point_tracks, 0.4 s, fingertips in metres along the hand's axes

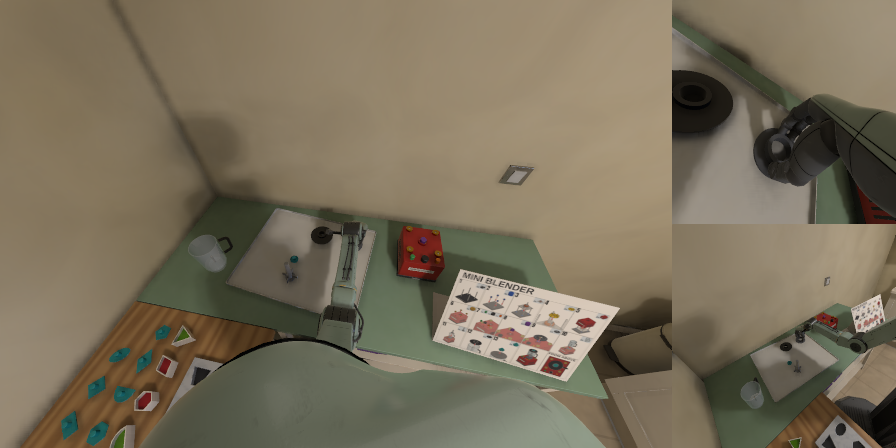R 82 84 1069, 0 65 76, 34 -71 61, 49, tips 20 22 148, 31 90 150, 8 91 150, -13 48 76. Base. Head -29 49. Camera 893, 0 -65 -76
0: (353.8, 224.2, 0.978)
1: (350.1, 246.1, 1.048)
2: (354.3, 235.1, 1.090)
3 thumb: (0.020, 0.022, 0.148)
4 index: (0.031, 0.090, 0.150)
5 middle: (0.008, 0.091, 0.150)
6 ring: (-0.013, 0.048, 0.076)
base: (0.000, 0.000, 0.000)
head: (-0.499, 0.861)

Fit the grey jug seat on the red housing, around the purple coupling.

0: (354.0, 222.5, 0.970)
1: (350.8, 243.4, 1.044)
2: (354.0, 234.9, 1.077)
3 thumb: (0.021, 0.037, 0.147)
4 index: (0.030, 0.083, 0.149)
5 middle: (0.008, 0.083, 0.148)
6 ring: (-0.013, 0.049, 0.073)
